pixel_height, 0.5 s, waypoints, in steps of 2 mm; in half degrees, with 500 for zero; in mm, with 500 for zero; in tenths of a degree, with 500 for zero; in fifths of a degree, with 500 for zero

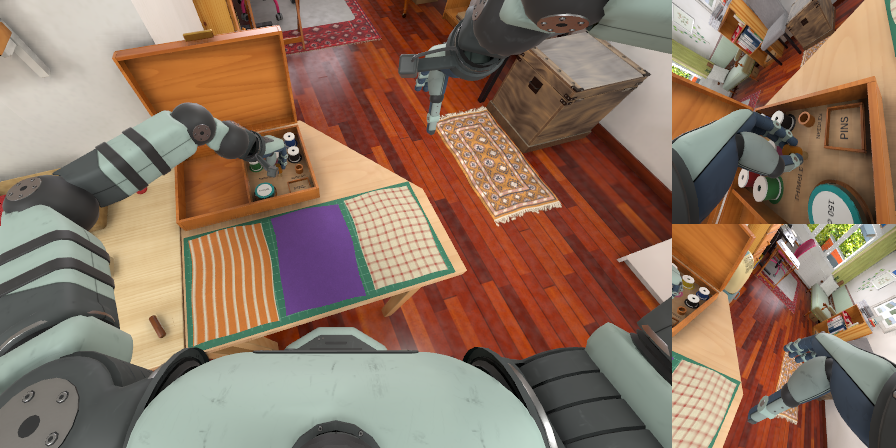R 145 297 371, 0 100 0, 0 0 100, 81, tips 13 -10 103, 18 89 104, 3 90 105, -11 90 102. L -150 562 465, 0 100 -1, -43 0 -90, 11, tips 13 -25 104, 20 -47 106, 6 -50 106, -9 -36 48. Base. Head 0 62. Camera 1364, 0 89 47, 100 0 0

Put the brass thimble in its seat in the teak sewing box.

R426104533500500500500 L278167399500500500489t500491498i499504499m499506497r500501501 B500500500
